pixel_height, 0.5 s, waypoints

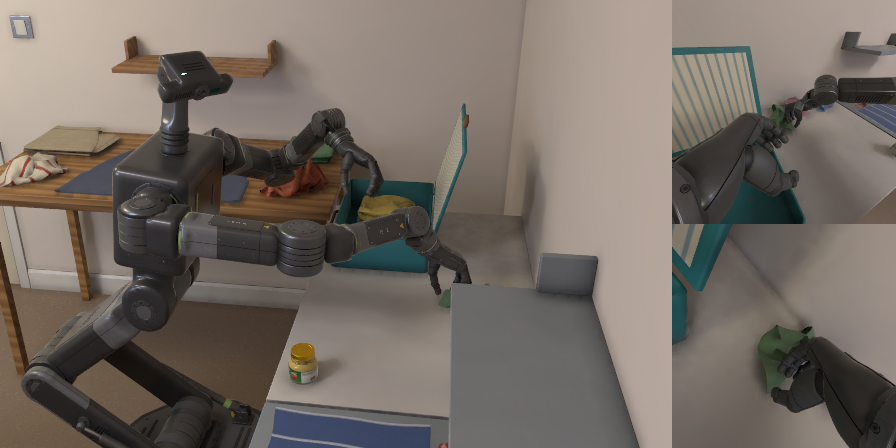R 263 906 1500, 0 100 0, 99 0 17, 23, tips 15 28 125, 21 66 126, 4 66 125, -12 67 122, -28 68 109. L 54 730 1691, -9 77 -63, -95 12 28, 45, tips 15 -17 124, 21 -77 125, 4 -77 125, -13 -77 122, -28 -79 109. Base. Camera 951, 0 44 90, 100 0 0

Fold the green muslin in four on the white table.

R445298017500500501501t500500500m500500500r499501500l500500500 L357189222500500500501t500500500i500500500m500500500r500500500l500500500 B500500500
